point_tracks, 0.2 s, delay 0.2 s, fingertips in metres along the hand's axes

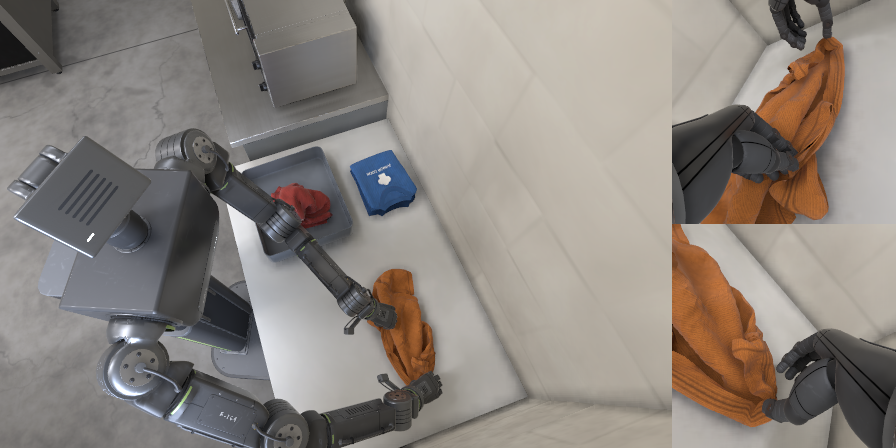R 242 449 1054, 10 37 92, 87 -48 10, 32, tips 13 17 104, 17 61 105, 3 62 105, -10 62 102, -23 64 92. L 144 306 1135, 4 39 92, -96 -24 15, 0, tips 14 -36 105, 18 -46 107, 4 -37 105, -10 -38 102, -23 -40 92. Base. Camera 1208, -5 -40 -92
0: (425.2, 382.3, 0.944)
1: (412.3, 386.2, 1.052)
2: (427.9, 376.6, 1.057)
3 thumb: (0.013, 0.017, 0.104)
4 index: (0.017, 0.061, 0.105)
5 middle: (0.003, 0.062, 0.105)
6 ring: (-0.010, 0.062, 0.102)
7 little: (-0.023, 0.064, 0.092)
10: (385.3, 317.0, 1.024)
11: (379.0, 322.4, 1.136)
12: (385.4, 324.2, 1.133)
13 thumb: (0.014, -0.036, 0.105)
14 index: (0.018, -0.046, 0.107)
15 middle: (0.004, -0.037, 0.105)
16 ring: (-0.010, -0.038, 0.102)
17 little: (-0.023, -0.040, 0.092)
base: (0.000, 0.000, 0.000)

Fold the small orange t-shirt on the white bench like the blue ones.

0: (425.6, 375.5, 0.904)
1: (412.0, 380.4, 1.012)
2: (427.5, 369.4, 1.018)
3 thumb: (0.012, 0.017, 0.105)
7 little: (-0.024, 0.063, 0.092)
10: (385.3, 317.0, 1.024)
11: (378.9, 322.5, 1.136)
12: (385.3, 324.3, 1.133)
13 thumb: (0.021, -0.086, 0.067)
14 index: (0.014, -0.014, 0.088)
15 middle: (0.005, -0.024, 0.096)
17 little: (-0.023, -0.041, 0.092)
